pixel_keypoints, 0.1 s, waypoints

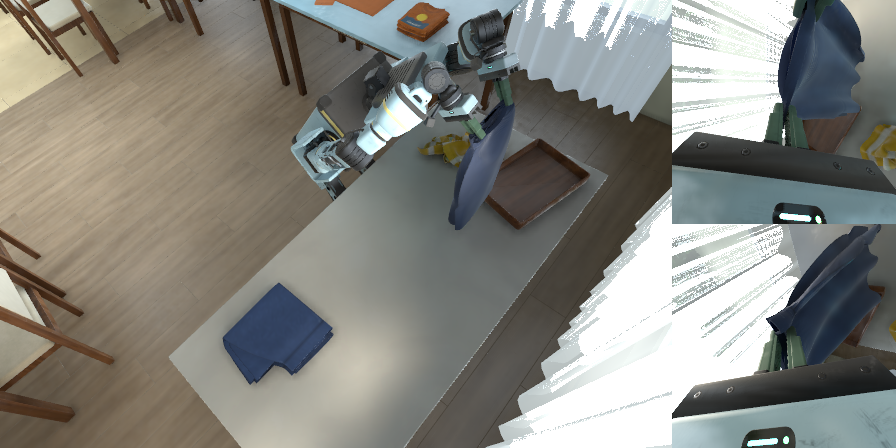R 401 -253 1163, 68 63 38, -37 -16 92, 10. L 486 -350 1177, 38 87 30, -36 -17 92, 6. Base. Camera 1404, -11 -53 -84

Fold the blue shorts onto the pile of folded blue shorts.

R616318500643364503638364496 L657253500666317496670315503 B499481497
